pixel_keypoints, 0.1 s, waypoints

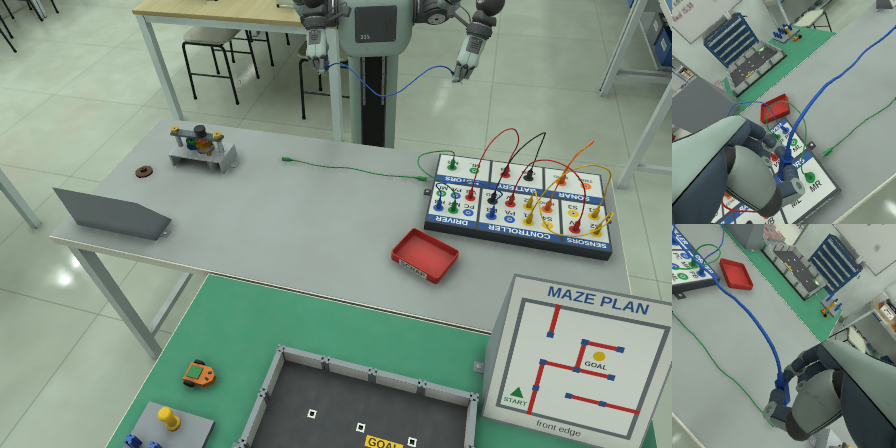R -29 -434 1296, 20 62 76, -18 79 -59, 2, tips 15 28 90, 15 48 91, 5 38 53, -8 36 47. L 322 -393 1229, -16 54 82, 28 -78 56, 2, tips 14 -28 90, 15 -48 91, 6 -38 53, -8 -35 47. Base. Camera 925, -5 -68 -73

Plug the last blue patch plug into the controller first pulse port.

R483217489497272486496277490t500506498i501494497m500500500r500499501 L641227492621281492620286495t501493497i501507496m500500500r500500500 B500500500
